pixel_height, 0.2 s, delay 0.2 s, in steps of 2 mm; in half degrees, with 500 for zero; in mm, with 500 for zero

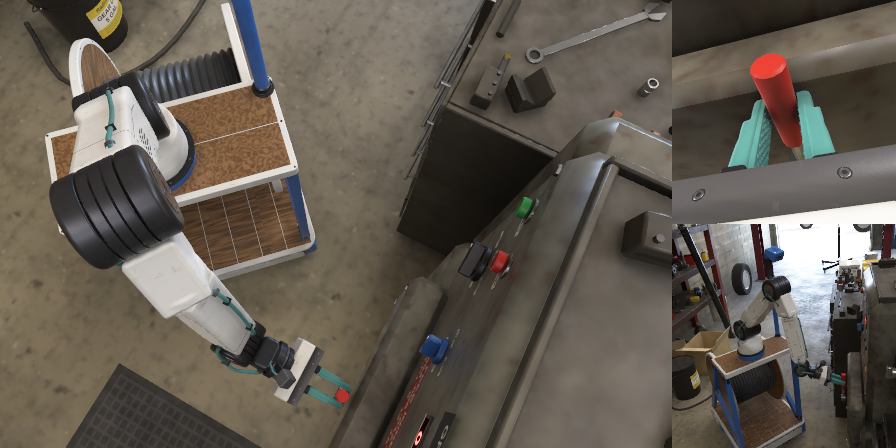R 6 1032 -28, 83 35 -44, -47 0 -88, 24. Camera 1862, 0 96 29, 100 0 0

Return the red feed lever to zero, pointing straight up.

R339395415501501499526
